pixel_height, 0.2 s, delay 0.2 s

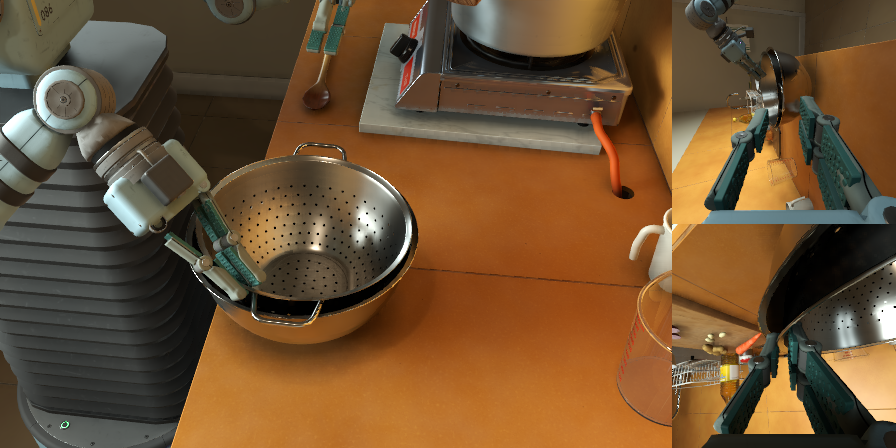R -100 496 457, 64 66 -38, 61 -13 78, 8. L -20 443 884, -21 33 -92, 4 94 33, 32. Camera 638, 0 68 74, 100 0 0

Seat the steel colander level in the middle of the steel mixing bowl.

R255309142498501500492 L323032195500500500500
